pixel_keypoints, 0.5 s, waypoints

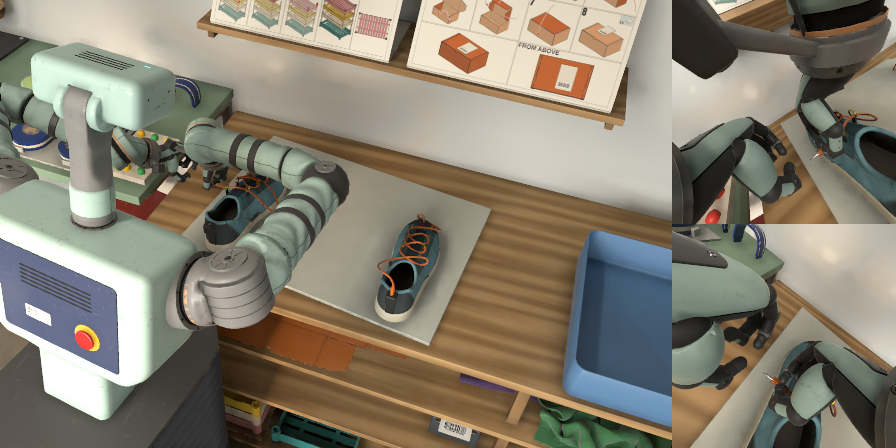R -283 -84 1531, -28 76 59, 43 -45 78, 0, tips 15 30 91, 16 45 92, 6 37 53. L -329 -115 1528, 36 64 68, -43 76 -49, 6, tips 15 -26 91, 15 -53 92, 5 -37 62. Base. Camera 1123, 5 -72 -70

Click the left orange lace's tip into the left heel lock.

R373367488363436490368430490t502509496i502491495m500500500 L309354508332421504341407506t500500500i500500500m500500500 B500500500
